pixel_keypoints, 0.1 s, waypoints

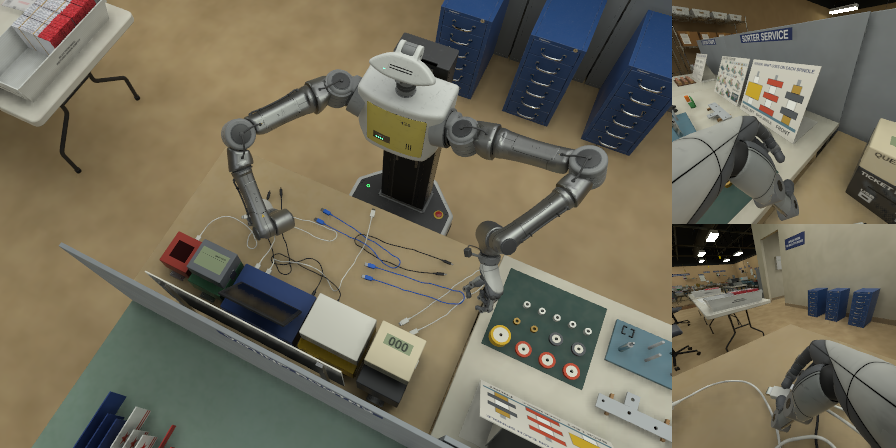R -335 -26 2005, -60 40 69, -10 -90 43, 2, tips 18 39 122, 19 66 123, 7 48 68, -11 46 61. L 428 247 1647, -40 63 67, -55 -75 38, 15, tips 16 -29 122, 18 -73 124, 7 -47 80, -11 -44 71. Base. Camera 1838, -5 -43 -90

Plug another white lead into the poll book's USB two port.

R429464490413490490413487487t505536478i509463472m500500500r500500500 L657584500632611499637621501t500501500i500500500m501500500r500499500 B500500500
